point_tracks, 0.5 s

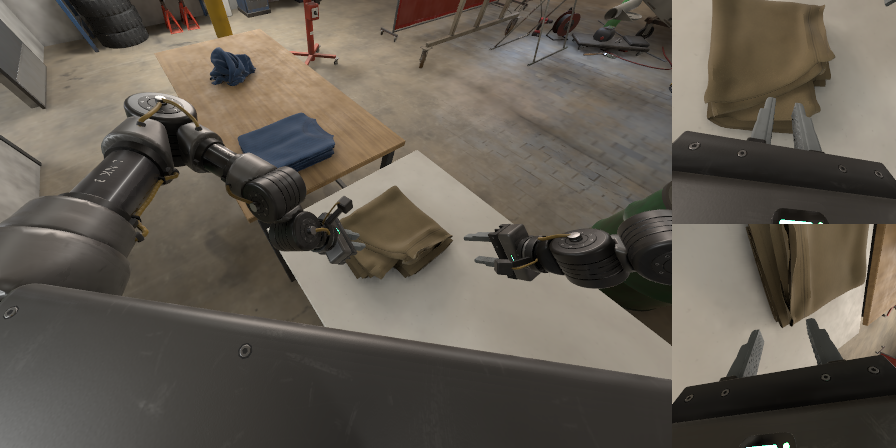R 352 62 564, -26 3 96, -47 -87 -10, 55. L 54 45 575, 62 14 77, 42 77 -48, 22. Base. Head 8 58. Camera 658, 0 -53 -85
0: (526.7, 252.0, 0.448)
1: (480.9, 260.4, 0.568)
2: (468.6, 234.7, 0.560)
10: (325.6, 235.9, 0.483)
11: (360.0, 247.3, 0.565)
12: (352.4, 234.0, 0.586)
base: (0.000, 0.000, 0.000)
head: (0.138, 1.011)

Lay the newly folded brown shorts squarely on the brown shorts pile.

0: (526.7, 252.0, 0.448)
1: (480.9, 260.4, 0.568)
2: (468.7, 234.8, 0.560)
10: (332.4, 256.4, 0.516)
11: (367.5, 257.2, 0.593)
12: (362.0, 248.2, 0.607)
